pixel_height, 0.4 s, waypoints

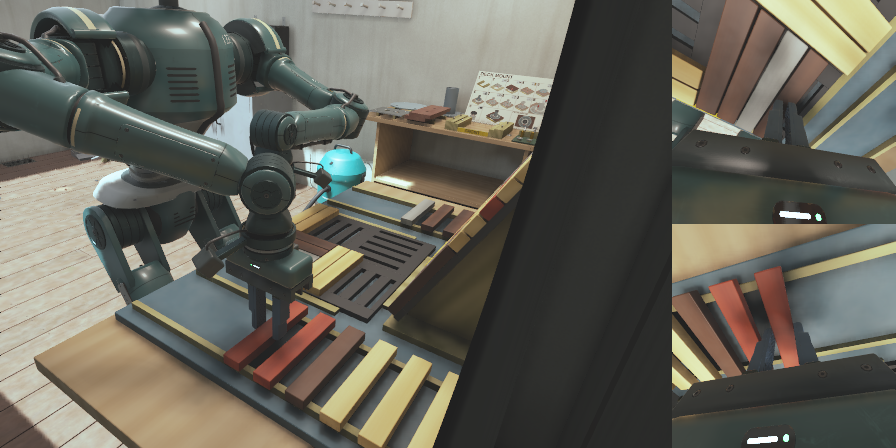R -70 386 470, 0 100 1, -84 -1 55, 27. L -91 374 682, 0 100 0, -21 0 -98, 6. Base. Camera 436, 3 43 90, 100 -6 0

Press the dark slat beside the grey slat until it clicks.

R269321054500500500492 L273254037500493500502 B500500500
